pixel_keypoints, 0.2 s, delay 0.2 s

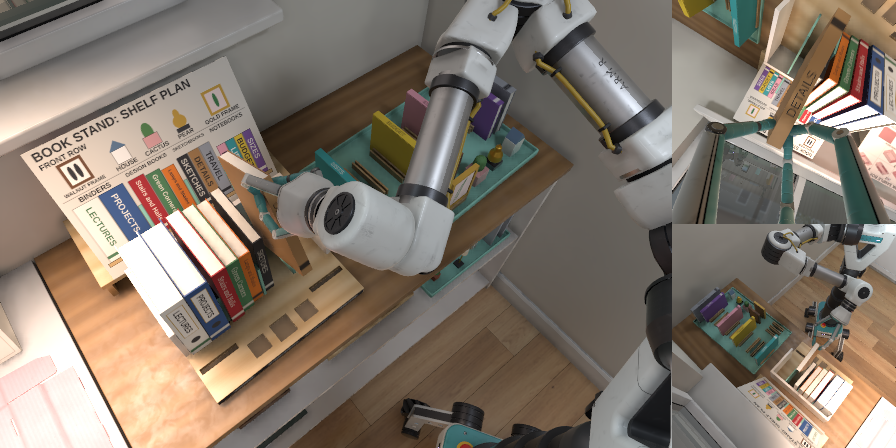R -115 -53 770, -50 -19 84, -77 54 -33, 13, tips 0 -20 198, 4 9 196, -3 9 195. Base. Camera 1007, 0 -52 -85

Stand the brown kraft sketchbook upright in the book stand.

R462476523443443525415470515t500535486i471477482m527476482 B500500500
